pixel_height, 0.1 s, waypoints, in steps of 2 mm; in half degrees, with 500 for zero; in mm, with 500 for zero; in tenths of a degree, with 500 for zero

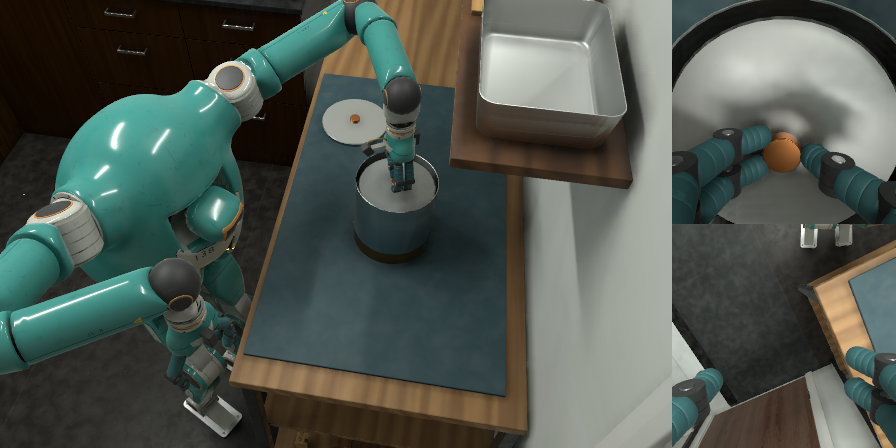R -221 940 440, 0 100 0, 55 0 84, 82, tips 0 -50 146, 12 49 147, -12 49 147. L 135 1001 898, 3 100 -2, -26 3 96, 19, tips 0 20 144, 12 -16 146, -12 -18 147. Base. Camera 2051, 0 79 61, 100 0 0

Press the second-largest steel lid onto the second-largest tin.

R203359555501500500501t500499500i500500500m500500500 L396175530500500500503t500502500i500499500m500499500 B500500500
